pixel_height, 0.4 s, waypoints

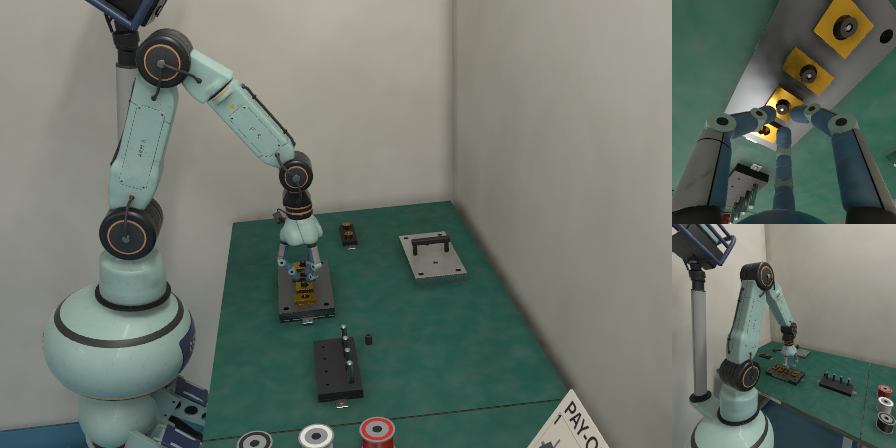R -128 747 1340, -1 100 -1, 99 2 16, 19, tips 0 -18 146, 15 8 146, -15 8 146. Base. Camera 817, -3 42 91, 100 7 0

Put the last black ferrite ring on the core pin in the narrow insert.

R340294077500543499503t500499501i502501501m498501501 B500500500
